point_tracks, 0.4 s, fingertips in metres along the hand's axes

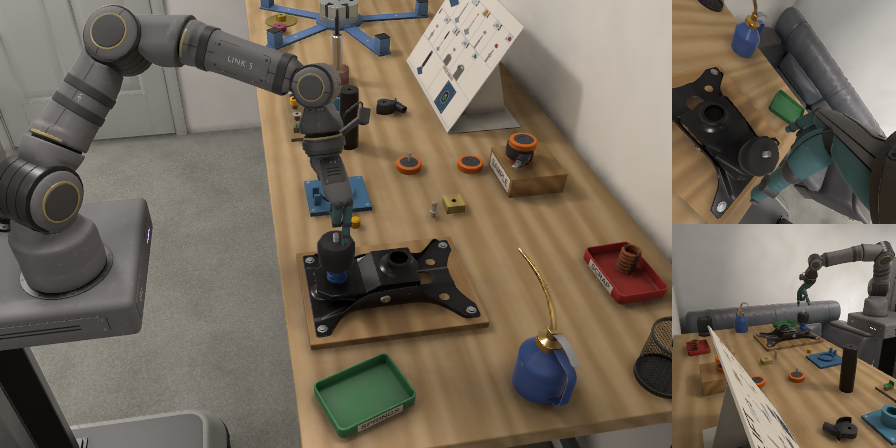R 2 -10 1005, -4 62 78, 25 76 -59, 60, tips 12 -11 103, 13 87 104, 5 37 64. Base. Camera 817, -1 -77 -64
0: (340.0, 165.6, 0.911)
1: (330.1, 198.7, 1.029)
2: (342.7, 236.1, 0.982)
3 thumb: (0.012, -0.011, 0.103)
4 index: (0.013, 0.087, 0.104)
5 middle: (0.005, 0.037, 0.064)
base: (0.000, 0.000, 0.000)

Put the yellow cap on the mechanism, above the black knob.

0: (347.7, 138.8, 0.947)
1: (333.0, 183.9, 1.051)
2: (350.2, 204.8, 1.021)
3 thumb: (0.013, 0.007, 0.104)
4 index: (0.013, 0.070, 0.105)
5 middle: (0.005, 0.037, 0.062)
